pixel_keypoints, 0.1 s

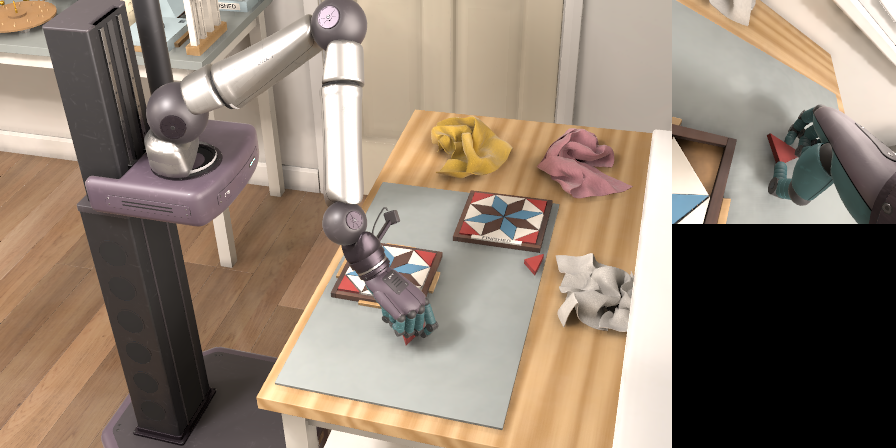R 129 193 1646, 7 81 58, 80 30 -52, 15, tips 17 26 107, 17 67 108, 6 44 68, -10 41 61, -21 40 55. Base. Camera 1123, -7 -82 -57

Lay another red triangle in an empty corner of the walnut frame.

R567568498563643497576651498t500501499i500497499m500500500r500499501l501499501
